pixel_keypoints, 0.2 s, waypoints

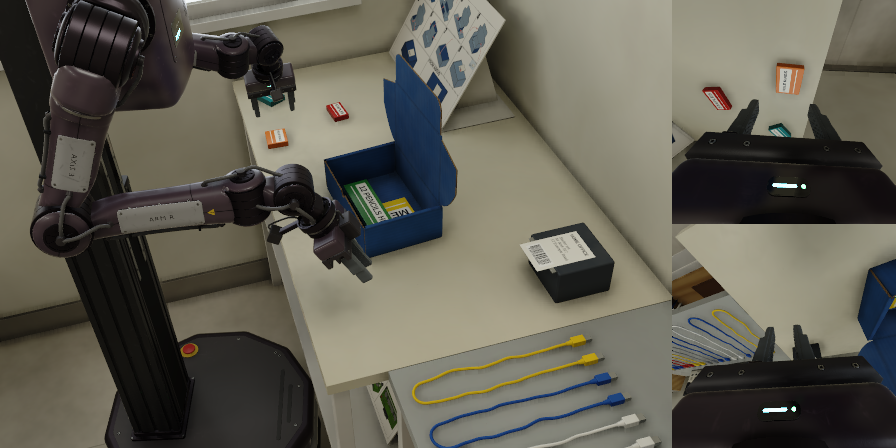R 49 77 1402, 57 63 53, 0 -65 76, 26. L -145 -273 1894, 4 51 86, -98 19 -7, 71. Base. Camera 1099, -8 -76 -64

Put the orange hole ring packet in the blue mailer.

R489499500527578500527551500 L430288511417342511454332511 B500500500
